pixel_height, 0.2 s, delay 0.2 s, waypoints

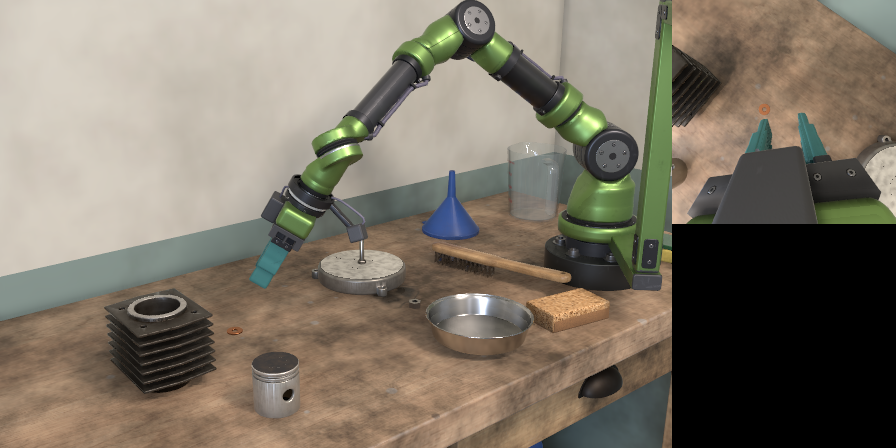R -114 425 1096, -51 85 9, 9 -5 99, 40. Camera 509, -1 31 95, 100 2 0

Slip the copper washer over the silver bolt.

R229306040494471486500
